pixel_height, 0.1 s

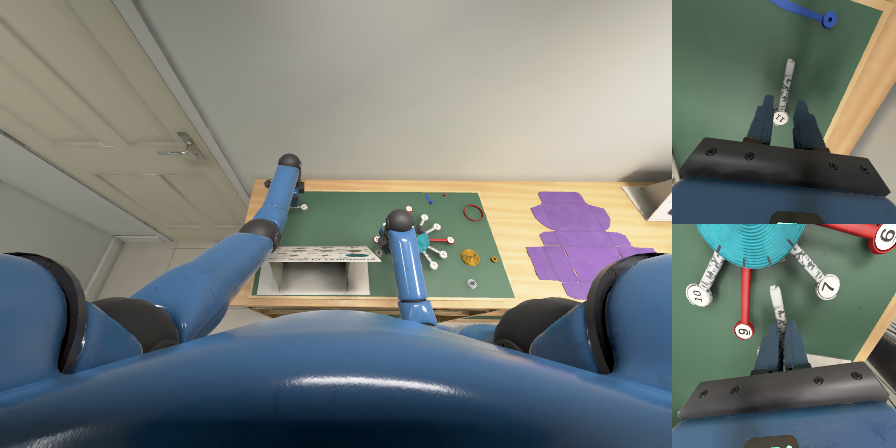R 195 789 316, 5 100 2, 36 0 -93, 10. L -180 804 543, -10 100 0, -3 0 100, 28. Base. Head 0 62. Camera 871, 0 88 47, 100 0 0

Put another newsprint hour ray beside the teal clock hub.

R388251062499484500490 L293200065 B500500500
